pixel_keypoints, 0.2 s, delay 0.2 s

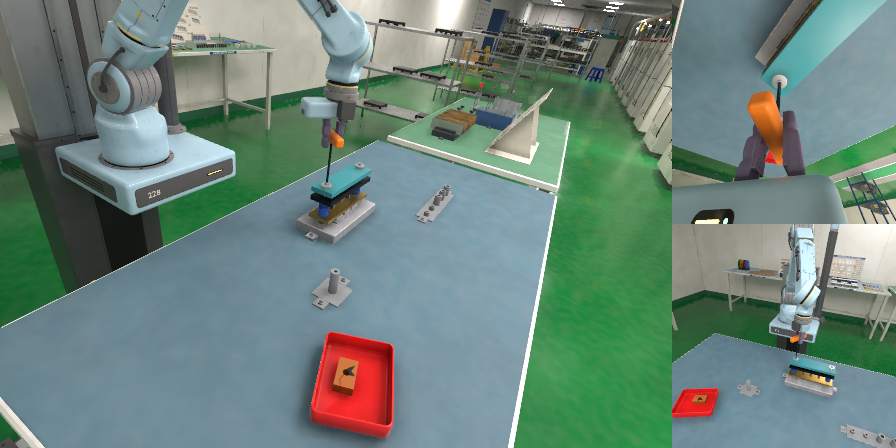R -2 -178 784, -12 85 52, 91 -11 40, 17. Base. Camera 486, 13 -85 -52

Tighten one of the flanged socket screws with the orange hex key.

R506290492493375507502380478 B500500500
